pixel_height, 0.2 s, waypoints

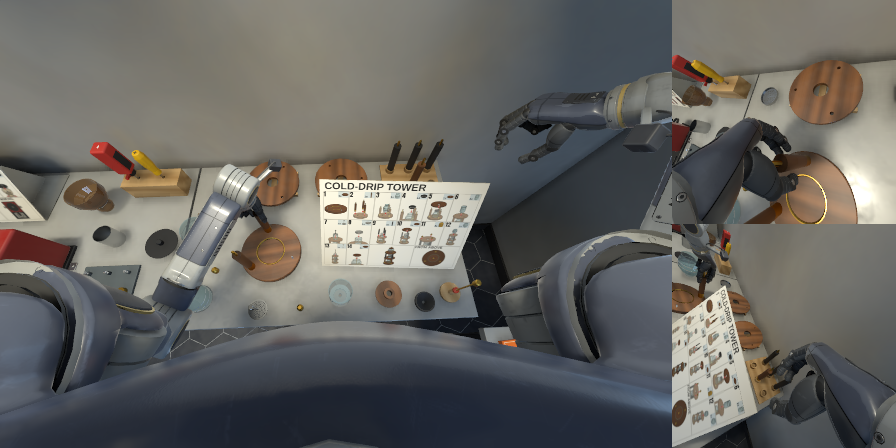R 349 375 327, -3 100 4, -68 -5 74, 33, tips 15 23 125, 24 71 125, 6 71 125, -10 40 66, -22 39 59. L -225 634 310, 19 97 -17, 71 -26 -65, 32, tips 15 -23 124, 24 -70 125, 6 -70 125, -10 -40 66, -21 -39 59. Base. Head -3 66. Camera 767, 0 91 41, 100 0 0

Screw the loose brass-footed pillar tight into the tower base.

R513149392500500500501t500499500m500500500r500500499l500500500 L258214133500501500489t500494500i500505500m500505500r500500500l500500500 B500500500
